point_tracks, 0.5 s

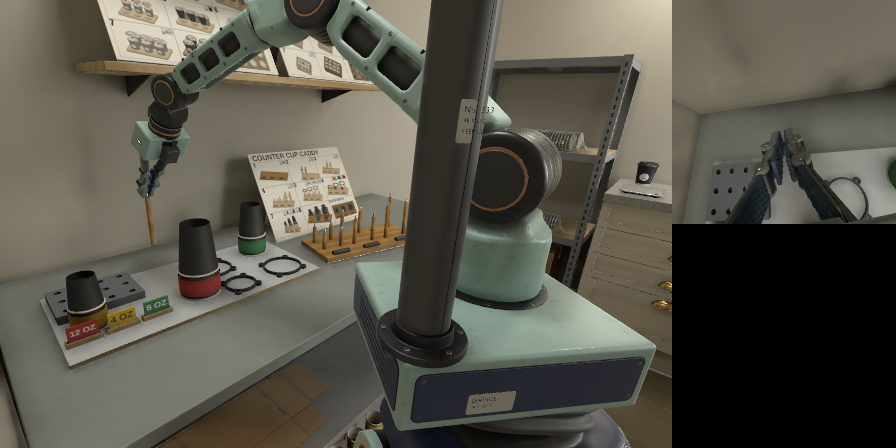R -460 -87 877, -51 64 58, 58 -24 78, 5. Camera 445, 4 -94 -33
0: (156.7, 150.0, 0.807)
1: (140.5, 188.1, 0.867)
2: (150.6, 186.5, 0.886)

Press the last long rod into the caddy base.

0: (205.2, 144.0, 0.890)
1: (189.9, 179.0, 0.955)
2: (196.9, 178.0, 0.970)
